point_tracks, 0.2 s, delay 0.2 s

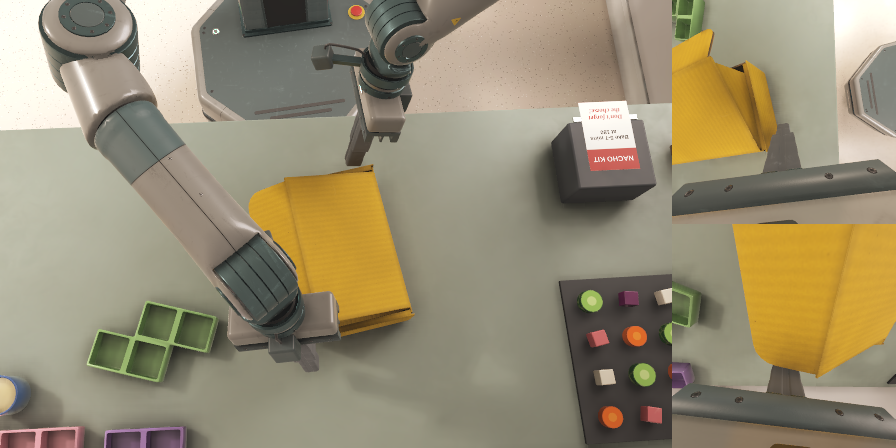R -37 194 824, 18 53 83, 98 -14 -13, 0. L 29 -105 912, -19 50 84, -14 -86 48, 0. Base. Camera 899, 1 -27 -96
0: (288.1, 327.5, 0.725)
1: (302.4, 360.8, 0.825)
2: (316.1, 359.3, 0.823)
10: (371.6, 104.2, 0.811)
11: (352.2, 150.8, 0.917)
12: (354.3, 161.1, 0.907)
base: (0.000, 0.000, 0.000)

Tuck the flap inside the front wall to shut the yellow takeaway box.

0: (299.0, 320.0, 0.727)
1: (311.8, 354.4, 0.827)
2: (325.6, 352.9, 0.824)
10: (376.5, 112.9, 0.805)
11: (356.4, 158.7, 0.911)
12: (358.5, 169.2, 0.902)
